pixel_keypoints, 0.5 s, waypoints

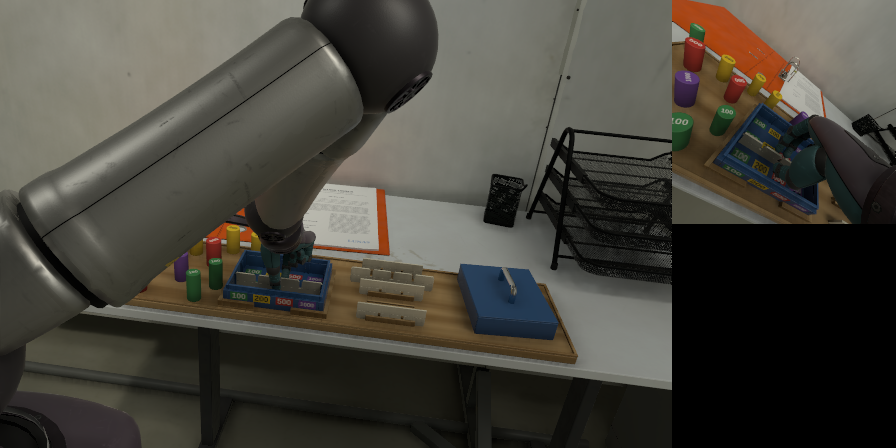R -97 91 916, -7 83 55, 11 -54 83, 14, tips 14 32 124, 23 61 126, 6 61 125, -10 41 61, -22 40 54. Base. Camera 538, 8 -89 -44

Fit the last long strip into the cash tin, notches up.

R468450491463552492466538488t501500500i500500500m500500500r500498504l500499503
